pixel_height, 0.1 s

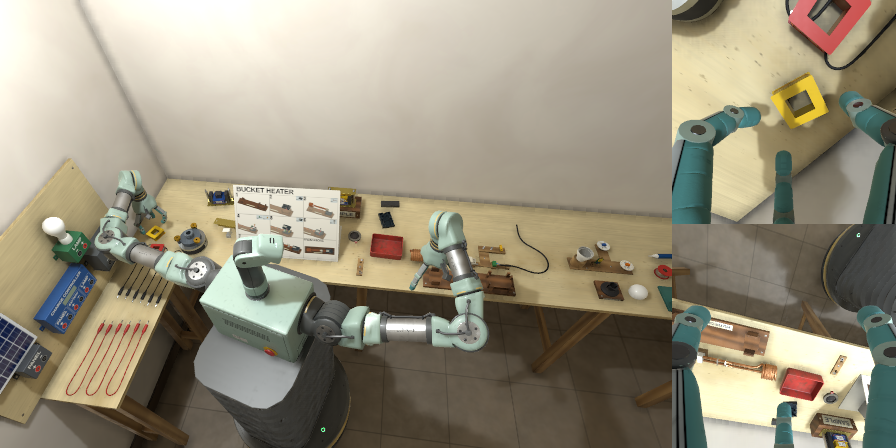R 283 1044 654, 0 100 0, -93 0 38, 142, tips 0 -82 147, 71 41 147, -71 41 147. L -802 1228 1044, 0 100 0, -48 0 -88, 73, tips 0 65 146, 29 -17 147, -29 -17 146. Base. Camera 1300, -2 77 64, 100 2 0

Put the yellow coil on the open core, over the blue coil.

R430272256500500500500 L155222060500500500499t500500501i500500500m500500500 B500500500
